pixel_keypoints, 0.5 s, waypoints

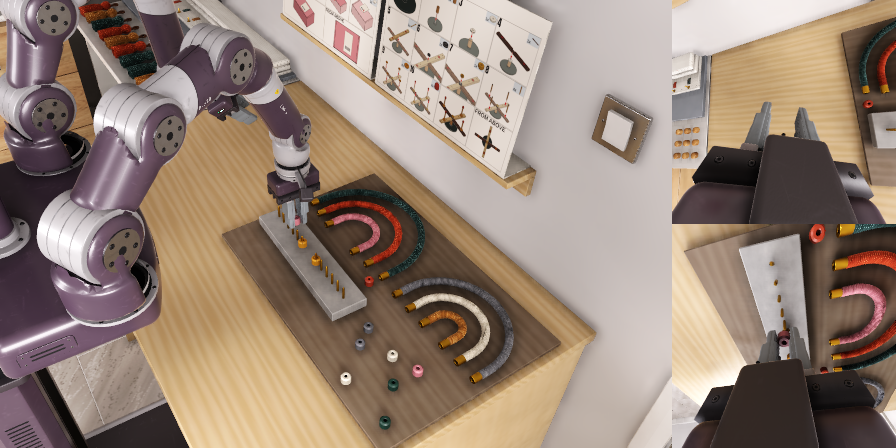R -84 -12 1314, 1 74 68, 86 -35 37, 18. L -203 -259 1428, 49 20 85, 30 88 -38, 36. Base. Camera 973, 0 -74 -67

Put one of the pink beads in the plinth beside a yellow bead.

R457437514454506514467499512 L376300500 B500500500
